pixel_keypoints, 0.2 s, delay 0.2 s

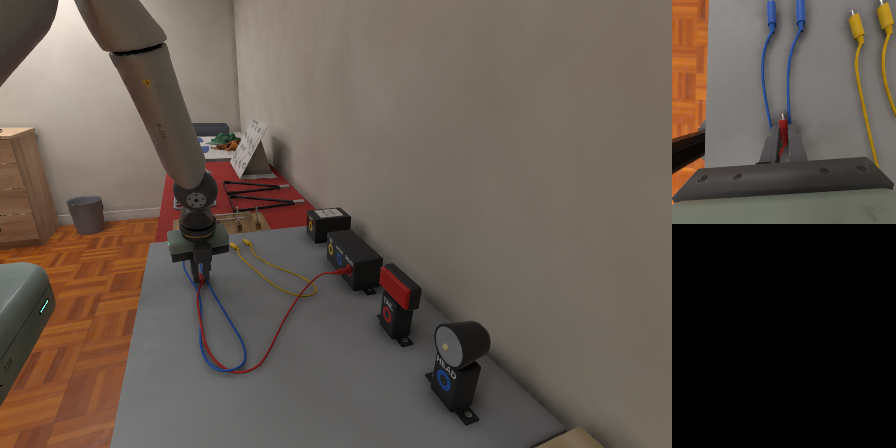R -301 114 766, -18 80 58, 86 -15 49, 11. Base. Camera 424, 4 -93 -37

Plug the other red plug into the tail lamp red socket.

R364489470362557478372554470 B500500500
